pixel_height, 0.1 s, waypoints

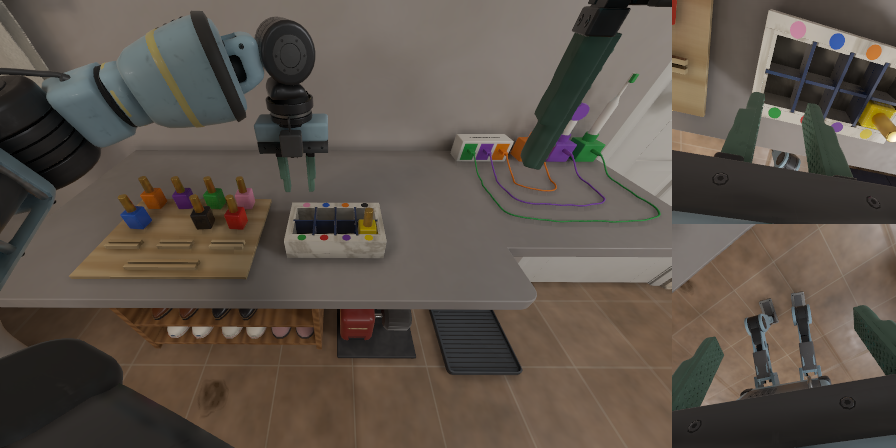R 195 76 142, 0 100 0, 93 0 -36, 110. L -69 261 403, 0 100 1, 100 0 3, 34. Base. Camera 405, 0 67 74, 100 0 0

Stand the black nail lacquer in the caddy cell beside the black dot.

R650161329 L269182144500504499500 B500500500
